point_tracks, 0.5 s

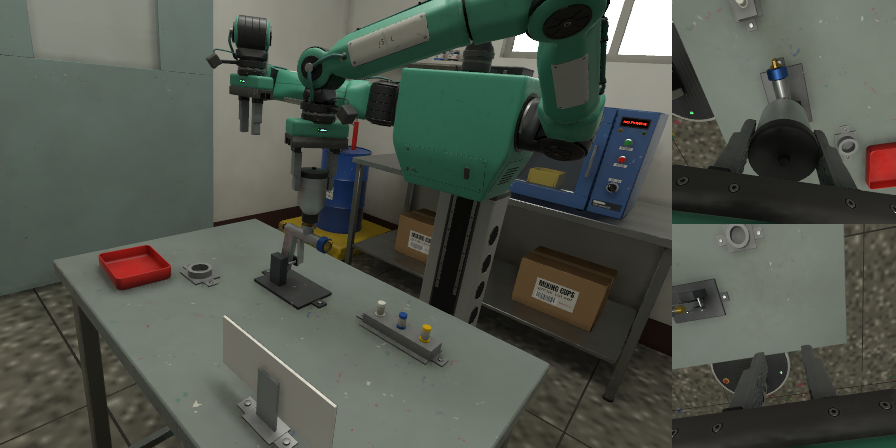R -209 -232 953, -10 94 33, -73 -30 61, 36. L -45 -79 768, -10 93 34, -91 5 -40, 58. Base. Camera 436, 10 -94 -34
0: (250.4, 74.7, 0.913)
1: (256.0, 129.1, 0.936)
2: (242.1, 125.7, 0.970)
10: (317.2, 119.8, 0.727)
11: (292.8, 182.8, 0.752)
12: (330.1, 182.6, 0.783)
base: (0.000, 0.000, 0.000)

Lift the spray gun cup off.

0: (250.5, 74.7, 0.913)
1: (256.0, 129.0, 0.936)
2: (242.1, 125.6, 0.971)
10: (319.7, 95.3, 0.712)
11: (297.2, 160.6, 0.739)
12: (330.7, 161.1, 0.767)
